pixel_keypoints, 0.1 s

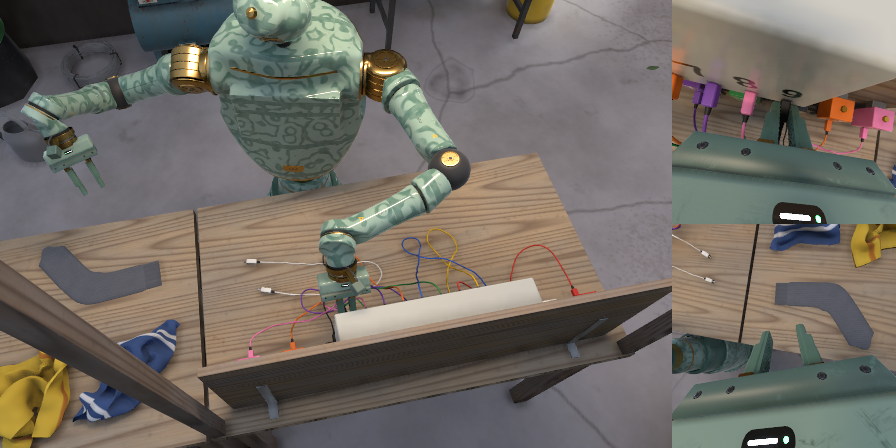R -626 -97 1275, 28 80 53, -85 46 -25, 34. L 28 218 1147, 11 89 45, -98 18 -10, 13. Base. Camera 1320, -1 -49 -87

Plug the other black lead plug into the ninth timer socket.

R231381499267436500247450500 L506580497508647496517645495 B500500500
